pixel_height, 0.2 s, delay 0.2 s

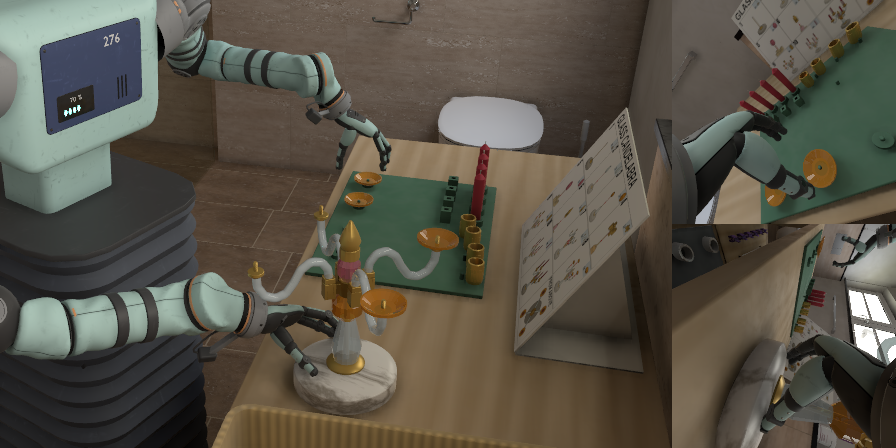R 1 782 1038, 74 59 -32, 45 -8 89, 79, tips 3 -6 103, 13 87 104, 3 85 105. L 67 717 1562, 0 100 -1, -100 0 -4, 72, tips 13 3 105, 20 -82 105, 6 -81 105. Base. Camera 818, 1 48 88, 100 -2 0

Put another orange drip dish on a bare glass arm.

R322357029500500501499t510500501i505498501m500500500 L360177071501500500500m500500500 B500500500
